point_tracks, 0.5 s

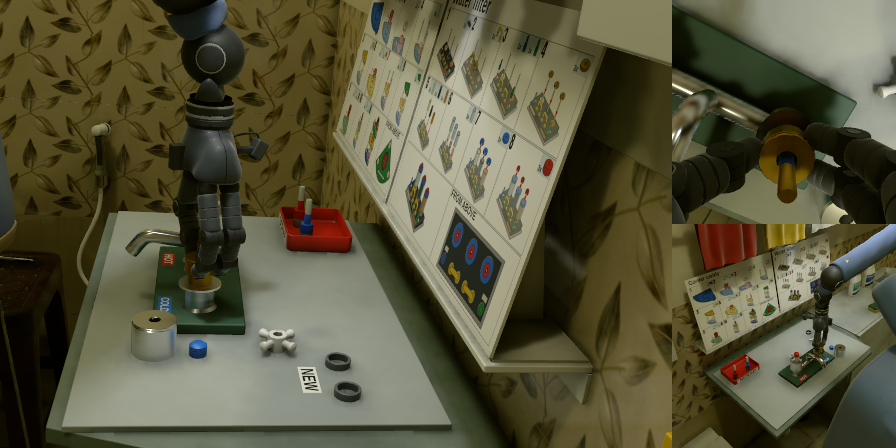R -177 42 1090, -11 94 32, 53 33 -78, 30, tips 0 -26 176, 15 25 178, -15 27 178. Camera 510, 10 -94 -33
0: (205.9, 167.0, 1.051)
1: (193.4, 248.0, 1.109)
2: (208.7, 261.5, 1.071)
3: (0.000, -0.026, 0.176)
4: (0.015, 0.025, 0.178)
5: (-0.015, 0.027, 0.178)

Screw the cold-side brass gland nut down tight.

0: (206.7, 167.3, 1.052)
1: (208.6, 251.1, 1.106)
2: (194.9, 258.9, 1.076)
3: (0.000, 0.009, 0.159)
4: (0.015, -0.002, 0.167)
5: (-0.015, -0.001, 0.167)
